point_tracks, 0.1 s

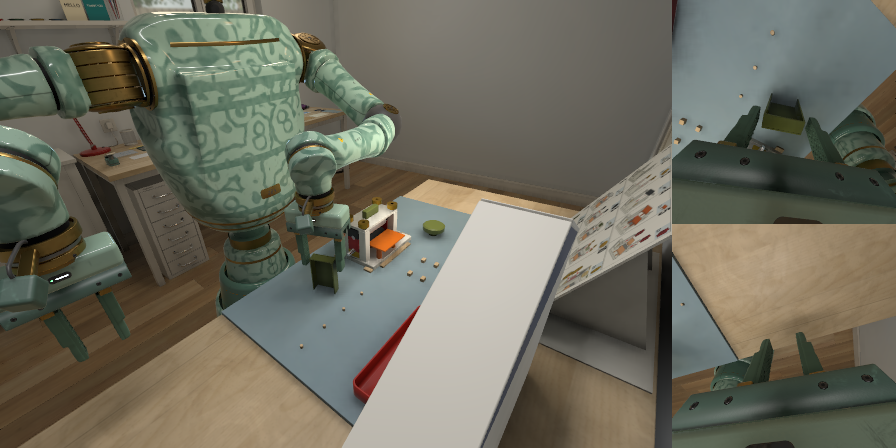R -287 139 387, 7 87 49, -73 38 -57, 34. L -26 74 631, 8 87 49, -93 -12 36, 65. Base. Camera 450, -7 -87 -49
0: (49.8, 256.7, 0.329)
1: (124.1, 324.8, 0.403)
2: (73.4, 350.6, 0.372)
10: (315.2, 206.2, 0.572)
11: (302.9, 256.6, 0.646)
12: (341.7, 263.5, 0.616)
base: (0.000, 0.000, 0.000)

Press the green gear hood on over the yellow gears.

0: (49.8, 256.6, 0.329)
1: (124.0, 324.7, 0.403)
2: (73.3, 350.5, 0.372)
10: (315.3, 206.4, 0.572)
11: (303.0, 256.8, 0.646)
12: (341.7, 263.7, 0.616)
